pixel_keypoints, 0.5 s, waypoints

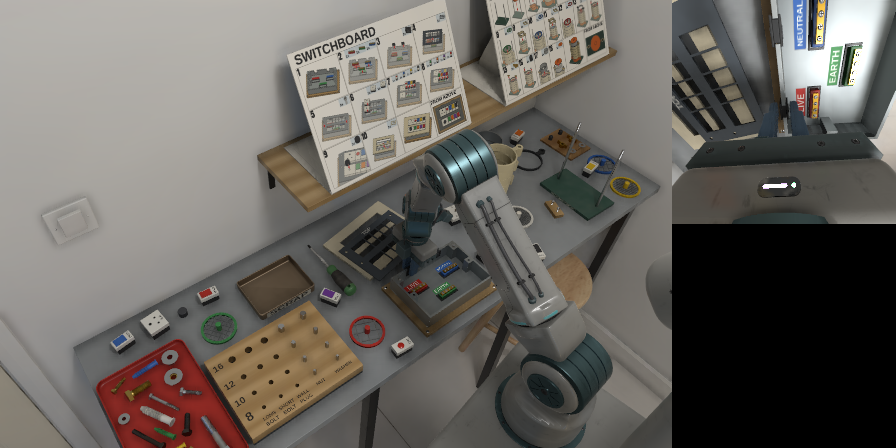R 186 109 1430, -1 67 74, 59 61 -53, 16. Base. Camera 1182, 0 -68 -74

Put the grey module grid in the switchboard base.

R577500493568541493577554493 B500500500
